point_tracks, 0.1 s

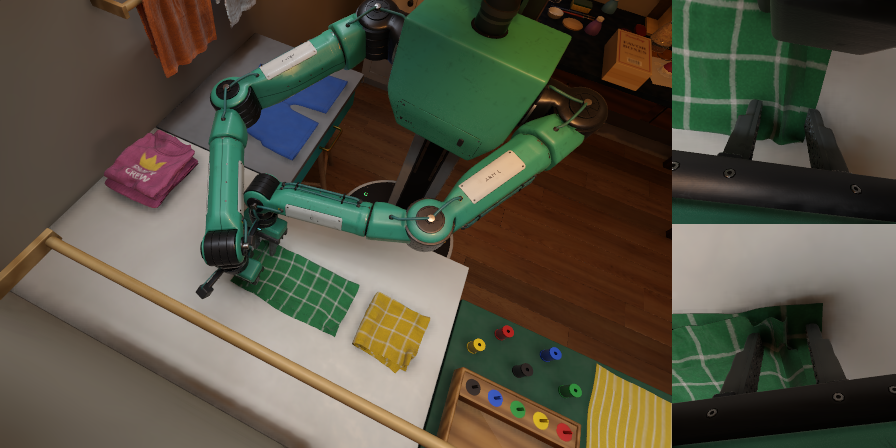R -232 137 900, -1 42 91, -91 -38 17, 40. L -196 64 944, -14 65 75, -91 -39 17, 40. Base. Camera 1664, 9 -49 -87
0: (234.2, 260.6, 0.791)
1: (256.1, 279.9, 0.895)
2: (236.1, 270.6, 0.905)
10: (262.8, 217.7, 0.854)
11: (254.2, 242.1, 0.949)
12: (273.2, 250.9, 0.939)
base: (0.000, 0.000, 0.000)

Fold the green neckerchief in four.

0: (235.3, 261.6, 0.794)
1: (256.5, 280.4, 0.899)
2: (237.9, 271.8, 0.908)
10: (263.7, 218.7, 0.858)
11: (255.9, 243.6, 0.952)
12: (273.6, 251.7, 0.942)
